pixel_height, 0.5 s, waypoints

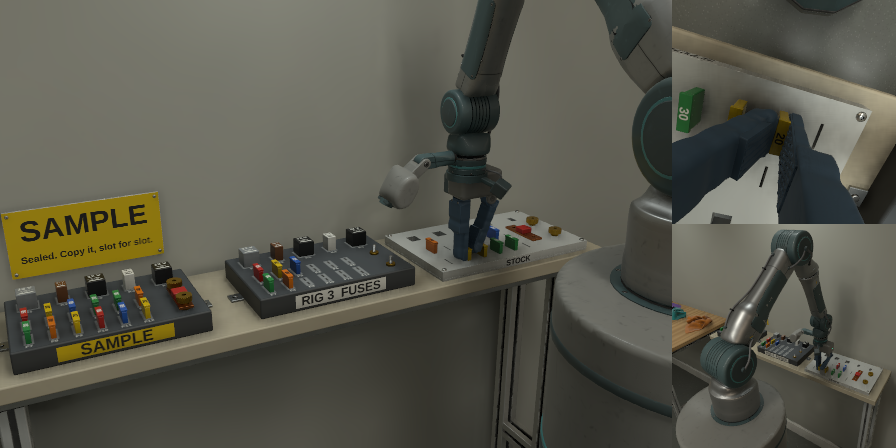R 216 476 1183, 0 100 0, -90 0 -43, 7. Base. Camera 489, -1 34 94, 100 2 0

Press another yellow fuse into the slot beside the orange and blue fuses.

R440221075500500500493 B500500500
